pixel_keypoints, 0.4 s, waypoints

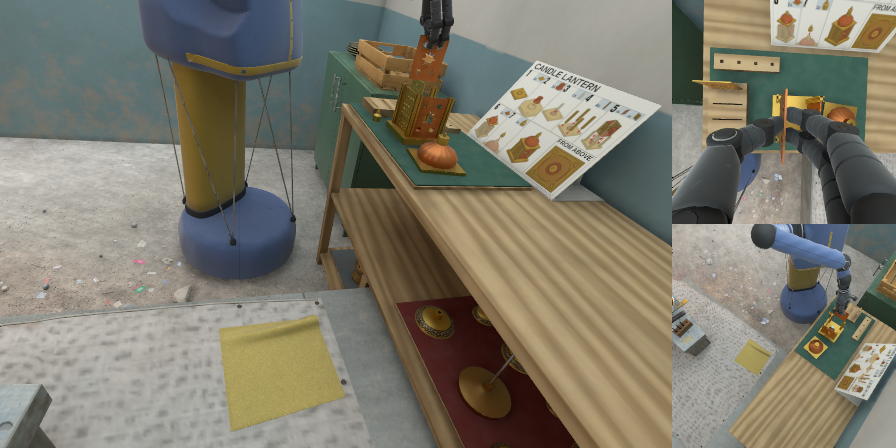R 272 -512 953, 16 79 60, 22 56 -80, 0, tips 0 -10 176, 15 9 178, -15 9 178. Camera 1191, 16 -79 -59

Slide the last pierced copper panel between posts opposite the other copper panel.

R596153505594227504597228504t500515493i500488494m500487495
